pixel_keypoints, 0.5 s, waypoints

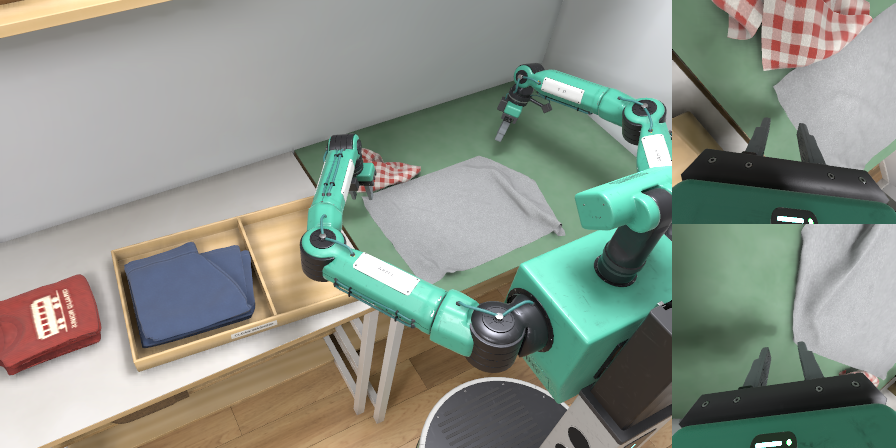R 524 -287 1958, -25 75 62, -35 52 -78, 40. L 76 -84 1777, 26 56 79, 94 4 -33, 40. Base. Camera 2166, 3 -64 -76

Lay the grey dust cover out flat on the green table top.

R687314460672355465670370466 L532408465547450469526447468 B500500500
